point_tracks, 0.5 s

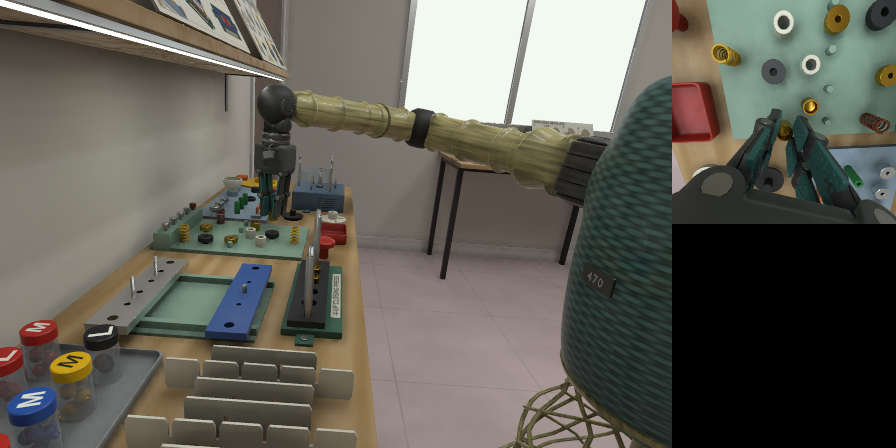R -145 -38 942, -8 95 30, -93 -18 31, 18. Base. Camera 315, 7 -95 -30
0: (274.4, 155.1, 0.906)
1: (279.9, 208.0, 0.936)
2: (265.5, 205.3, 0.948)
base: (0.000, 0.000, 0.000)

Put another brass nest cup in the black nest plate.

0: (276.8, 151.6, 0.784)
1: (282.6, 212.0, 0.818)
2: (267.1, 209.7, 0.824)
